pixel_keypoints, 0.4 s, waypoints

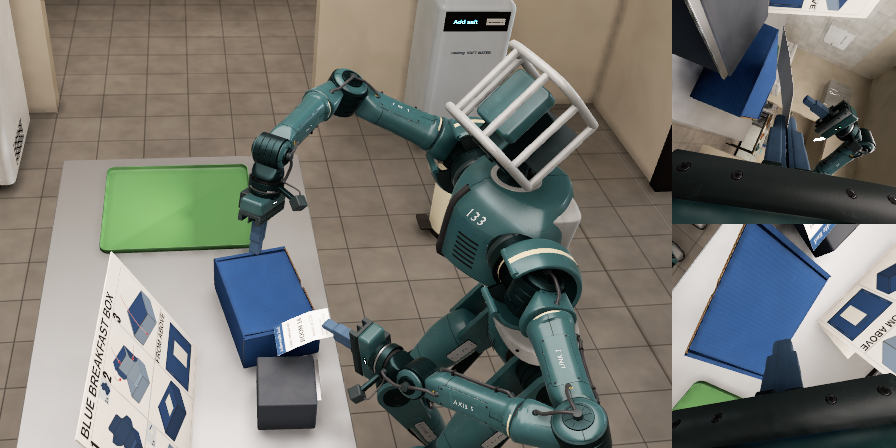R -161 46 1709, -18 89 42, -38 32 -86, 0. L -11 197 1621, -75 -36 55, -11 -75 -65, 0. Base. Camera 2171, 7 -78 -63

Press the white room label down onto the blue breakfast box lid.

R428452500 L513608570463574562464582559 B500500500
